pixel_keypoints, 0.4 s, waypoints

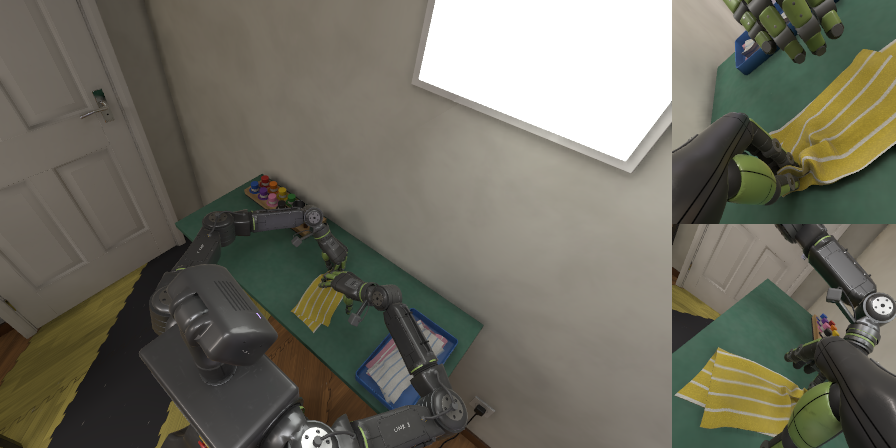R -2 229 1143, -28 51 82, -70 -69 19, 96, tips 15 -12 123, 21 106 124, 4 106 126, -13 107 122, -28 104 102. L -13 163 1298, -4 69 72, -80 -45 39, 0, tips 15 -38 126, 23 -52 126, 4 -54 127, -13 -47 122, -28 -49 109. Base. Camera 1076, 5 -69 -72

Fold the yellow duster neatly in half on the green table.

R492587508494628508470588507t500500501i500500500m500500500r500500500l500500500 L497535500t502475490i497514494m501507496r500500500l500500500 B500500500
